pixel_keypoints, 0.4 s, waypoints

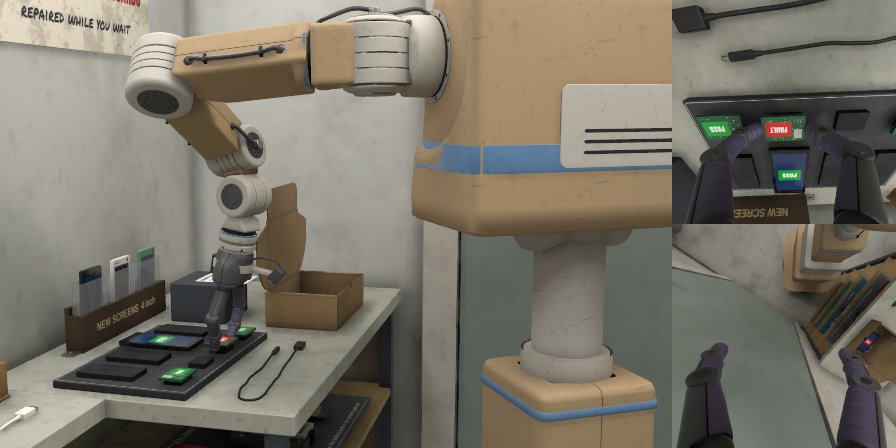R 461 -292 1489, 0 99 14, -96 4 -27, 126, tips 0 -74 146, 0 74 147. L -182 183 1323, -17 97 18, -27 13 -95, 45, tips 0 31 146, 0 -30 146. Base. Camera 398, 0 -99 -14

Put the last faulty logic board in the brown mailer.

R754158500786260500716259500 L408516503391629508403618497t500488497i500517496 B500500500
